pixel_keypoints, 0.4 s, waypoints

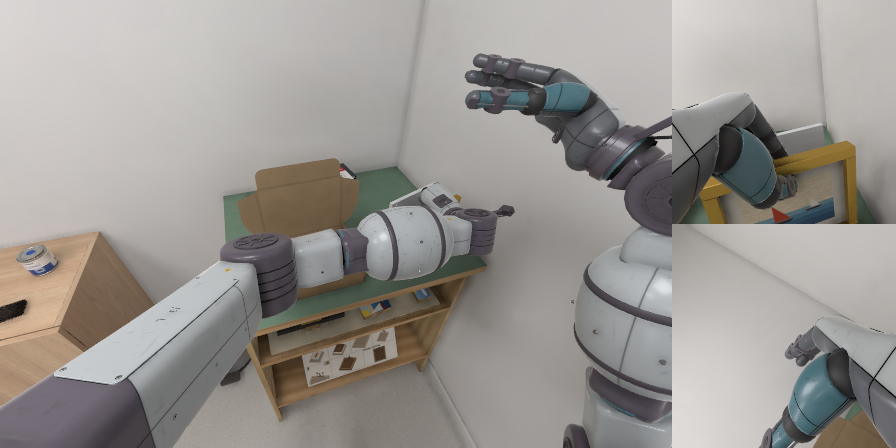R 201 -196 401, -93 -32 19, 36 -65 67, 119, tips 21 -14 152, 30 130 154, 6 130 155. L 291 -43 858, 18 21 96, 51 82 -28, 4, tips 22 -38 153, 24 -70 154, 9 -55 92. Base. Head -3 42. Camera 1548, 0 -74 -67

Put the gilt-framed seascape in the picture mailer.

R737319500t500500500i500500500m500500500 L605443470599467475596461473t502475492i504521491m500500493 B500500500
